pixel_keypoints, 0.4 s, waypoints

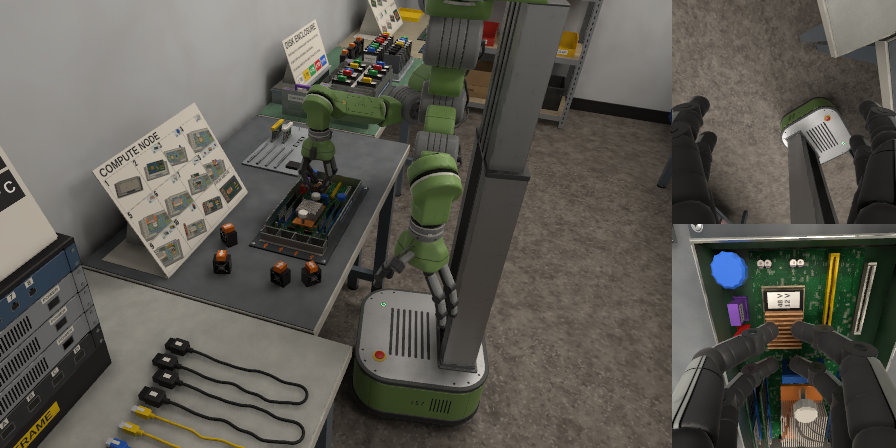R -54 -121 1563, -4 81 58, 95 22 -24, 10, tips 18 -12 146, 18 14 147, -18 13 147, -18 -14 147. L 148 136 1002, -4 81 58, -73 -42 53, 126, tips 18 74 147, 18 -74 147, -18 -74 147, -18 74 147. Base. Camera 863, 4 -81 -58

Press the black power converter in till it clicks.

R482383500478437499484438501t500508500i500492500m500492500r500509500 L585531500547578500609635500
